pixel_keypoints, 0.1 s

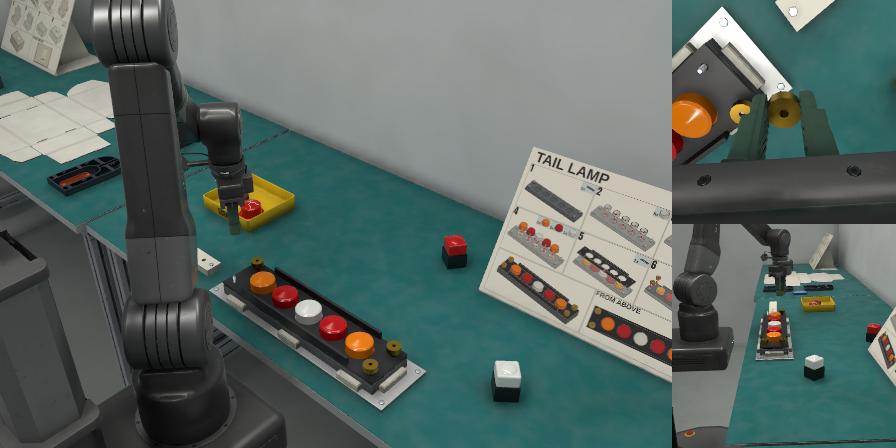R -205 1 1417, 2 83 56, -21 -54 81, 23. Base. Camera 902, -2 -83 -55

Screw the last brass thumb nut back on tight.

R390435475399517484393510469 B500500500
